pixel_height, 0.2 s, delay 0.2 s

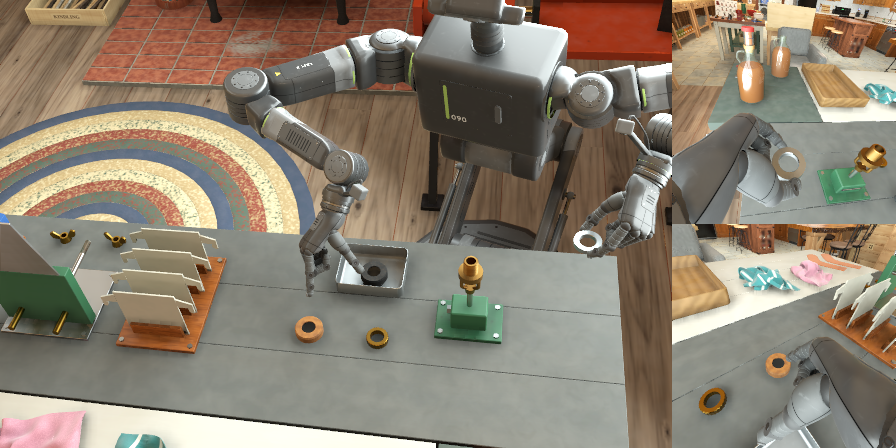R -134 1244 982, 24 85 -48, -90 1 -43, 67, tips 15 -10 124, 15 101 125, 6 43 74, -10 40 66, -22 39 59. L 335 1097 918, -67 74 -1, 0 0 100, 26, tips 15 -19 124, 16 -75 125, 6 -45 62, -10 -43 56, -22 -42 51. Camera 1329, -8 74 67, 99 10 0

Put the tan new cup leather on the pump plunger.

R307311052484492493501t500500500i500502500m500500501r500500501l500500501 L590239232500500500485t501488498i501512498m500500500r500501500l501501500
